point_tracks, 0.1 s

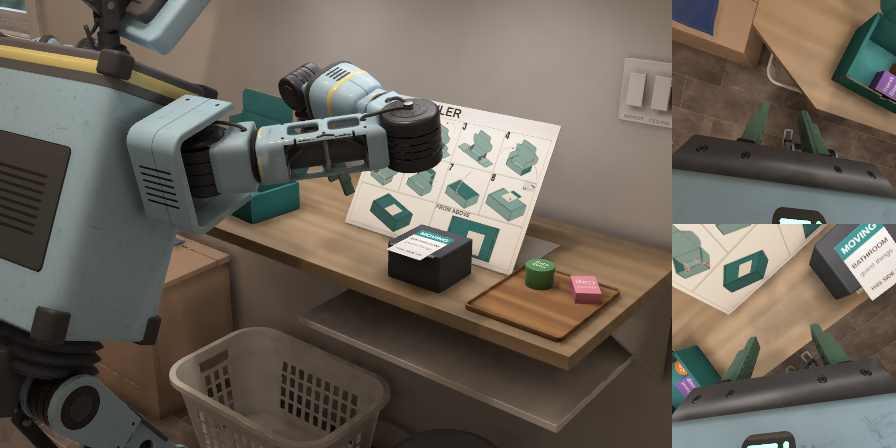R 8 -83 1708, 32 81 48, 37 36 -86, 72. L -486 -199 2007, 22 75 62, 82 20 -54, 41. Base. Camera 738, -2 -92 -38
0: (318.6, 127.3, 1.650)
1: (330.4, 173.1, 1.747)
2: (348.1, 188.2, 1.669)
10: (103.1, 92.1, 1.933)
11: (132.4, 138.4, 1.991)
12: (114.3, 134.4, 2.024)
base: (0.000, 0.000, 0.000)

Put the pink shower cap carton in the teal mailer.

0: (340.9, 131.3, 1.627)
1: (353.3, 177.7, 1.723)
2: (369.9, 193.5, 1.643)
10: (103.2, 92.1, 1.933)
11: (132.4, 138.3, 1.991)
12: (114.3, 134.4, 2.024)
